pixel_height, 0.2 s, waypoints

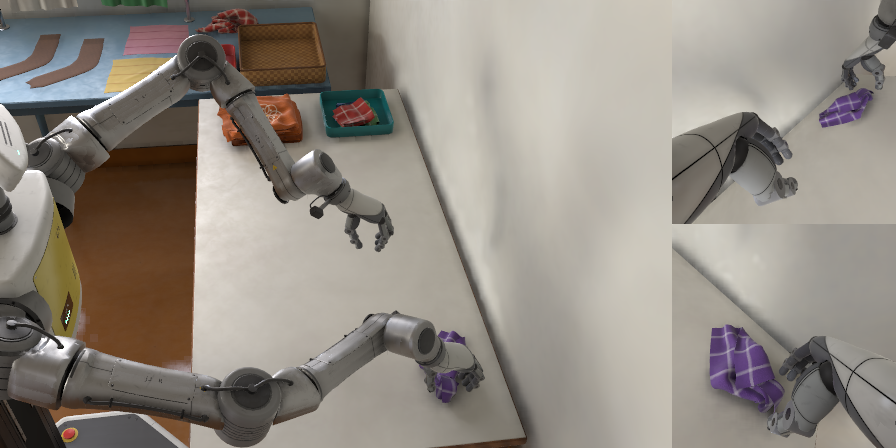R 262 1232 851, 0 100 0, 96 0 27, 58, tips 12 14 134, 25 88 136, 7 88 136, -11 89 132. L 97 1108 1140, 9 100 0, -100 9 4, 27, tips 15 -29 134, 25 -72 135, 6 -72 135, -11 -73 131. Base. Camera 1288, 1 68 74, 100 -2 0

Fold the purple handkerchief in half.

R446383047500500500501t500500500i500500500m500501500r500500500 L368243180500500500499t500500500i500499500m500501500 B500500500
